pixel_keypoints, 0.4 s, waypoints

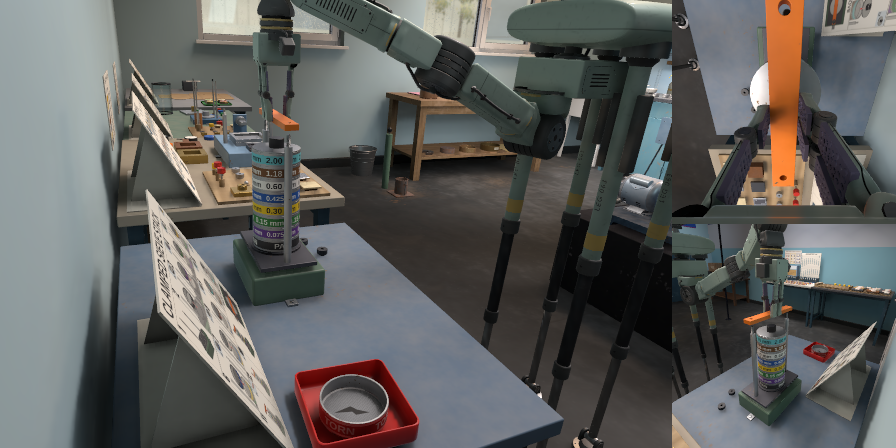R -121 -232 954, -4 93 37, -93 11 -36, 28. Base. Camera 525, 5 -93 -37

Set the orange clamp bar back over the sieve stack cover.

R439240501449333498429333501 B500500500
